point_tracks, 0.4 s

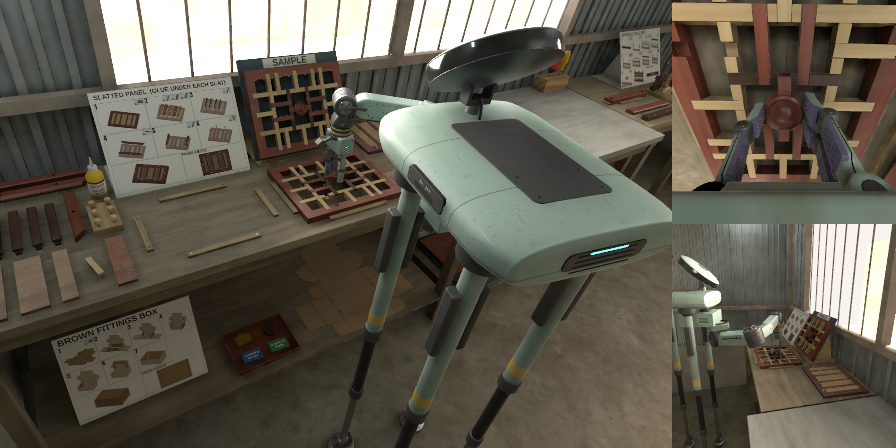R -1 -166 1490, -10 77 63, -53 -58 62, 46. Base. Camera 861, 11 -77 -63
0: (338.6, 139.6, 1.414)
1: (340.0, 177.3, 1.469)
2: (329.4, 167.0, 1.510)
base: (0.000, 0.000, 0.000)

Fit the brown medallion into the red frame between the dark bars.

0: (338.5, 141.4, 1.417)
1: (339.1, 178.2, 1.475)
2: (330.0, 169.3, 1.510)
